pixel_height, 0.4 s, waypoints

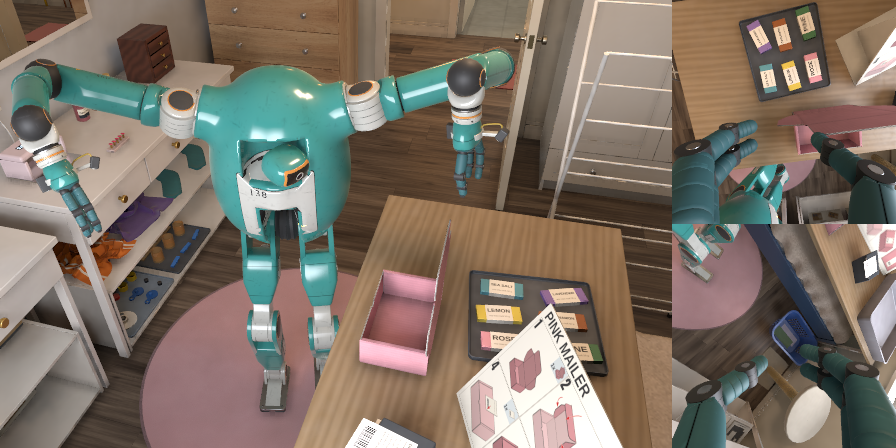R -536 750 954, 36 87 -34, 51 -48 -71, 35, tips 0 -27 146, 12 25 147, -12 25 147. L 271 713 1045, 12 99 -7, -45 0 -89, 58, tips 0 38 145, 12 -37 146, -12 -37 146. Base. Camera 1061, -1 62 78, 100 2 0

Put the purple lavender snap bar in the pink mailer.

R089225312500500500501t500500500i500500500m500500500 L467179348500500500499t500500500i500500500m500500500 B573489518
